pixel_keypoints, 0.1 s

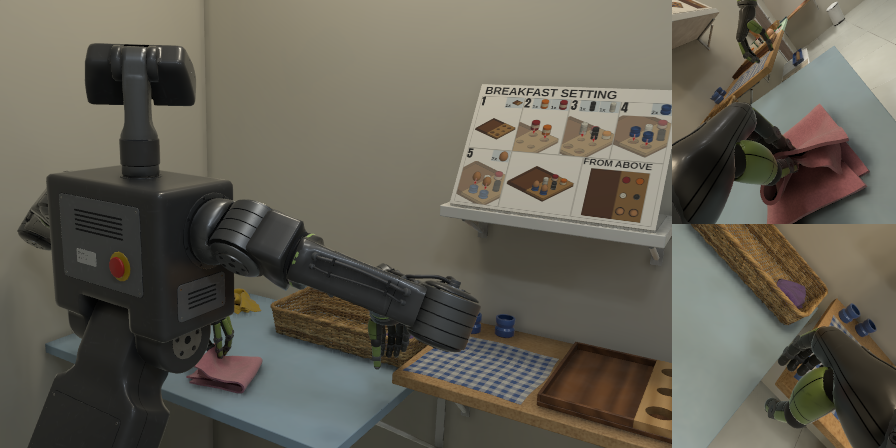R 94 279 1384, -3 97 24, 30 -22 93, 45, tips 15 17 124, 21 76 125, 4 77 125, -12 77 122, -27 79 109. L -277 302 1547, 29 95 10, -88 23 41, 1, tips 15 -36 126, 22 -53 126, 2 -51 126, -13 -47 122, -27 -49 109. Base. Camera 707, 2 -97 -23

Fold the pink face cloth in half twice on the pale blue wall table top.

R546616500540706498547685502t500500500l500500500 L366625503379696502384695504t505459479i497523489m502510494r500500500l500499500 B500500500
